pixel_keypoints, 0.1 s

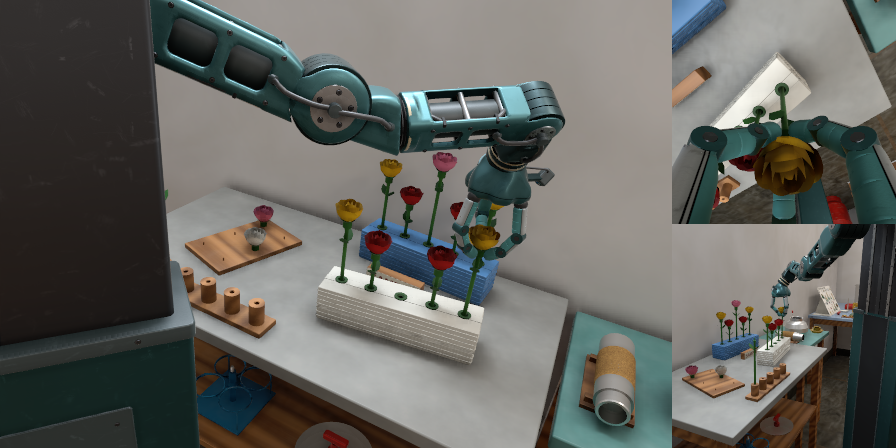R 230 41 802, -12 90 41, -11 40 -91, 11, tips 0 -12 149, 12 7 149, -14 8 149. Base. Camera 583, 8 -88 -46

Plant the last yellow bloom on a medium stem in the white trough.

R660436503641536497643545509t500503498i496496498m505494496
